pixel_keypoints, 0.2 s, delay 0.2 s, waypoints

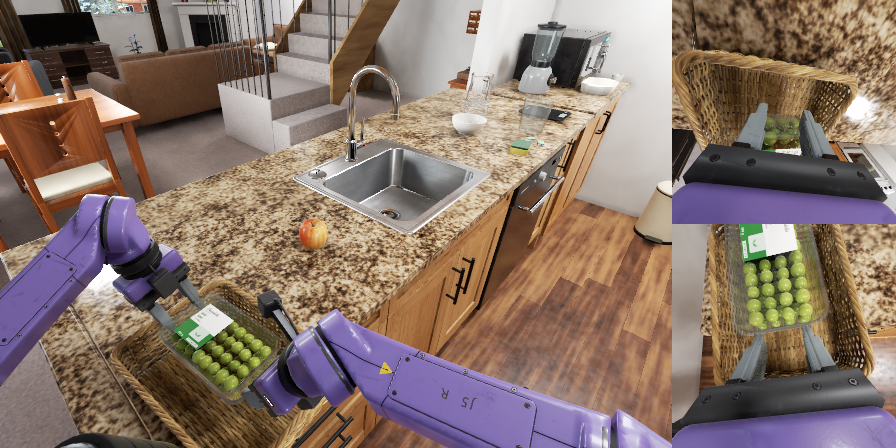R -101 230 532, -48 45 75, 60 -45 66, 51. L -268 157 639, 26 76 60, 57 -62 54, 46. Camera 1511, 0 -83 -56

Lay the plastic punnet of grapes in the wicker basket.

R465751569416788561449736556 L321599551369644541343682547
